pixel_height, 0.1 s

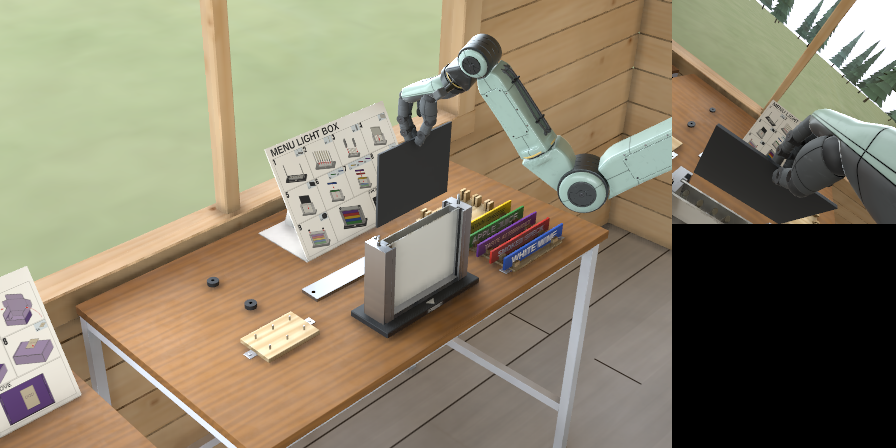R 170 928 1895, -5 100 6, -69 -8 72, 1, tips 20 47 148, 31 66 150, 8 67 150, -14 51 68. Base. Camera 1344, 0 52 85, 100 1 0

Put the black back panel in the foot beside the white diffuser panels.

R415138414499501500499t502518493i497492497m499492496r500500500 B500500500
